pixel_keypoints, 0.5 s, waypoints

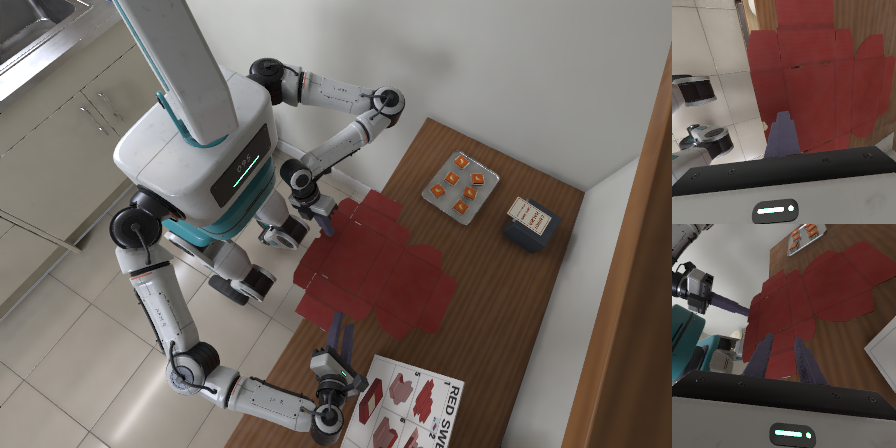R 20 260 905, 15 -56 82, 57 73 39, 40. L -20 21 1039, 31 55 78, 80 29 -52, 0. Base. Camera 1785, 4 -39 -92

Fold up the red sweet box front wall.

R496713535501636490512650507 L472486532490520527483516531 B500500500
